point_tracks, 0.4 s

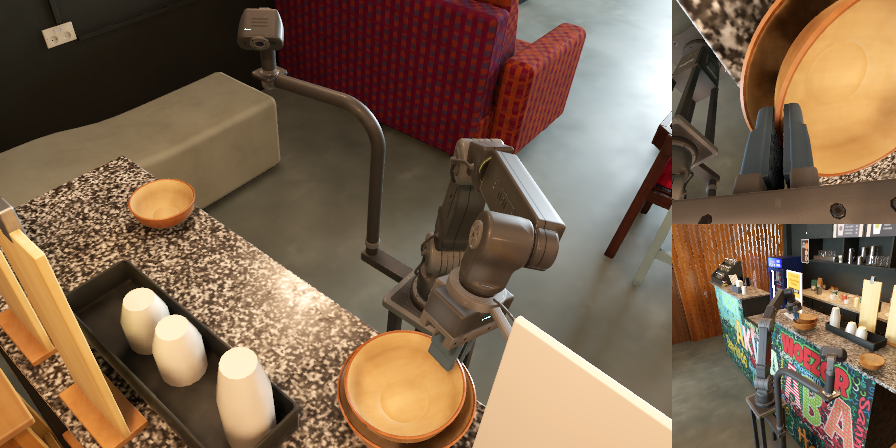R 143 165 732, -21 81 55, -80 18 -57, 5. Camera 705, 0 -75 -67
0: (478.1, 281.1, 0.667)
1: (452.4, 348.3, 0.740)
2: (439.0, 354.4, 0.725)

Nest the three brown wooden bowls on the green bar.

0: (474.2, 294.5, 0.680)
1: (448.7, 359.2, 0.753)
2: (438.1, 364.3, 0.741)
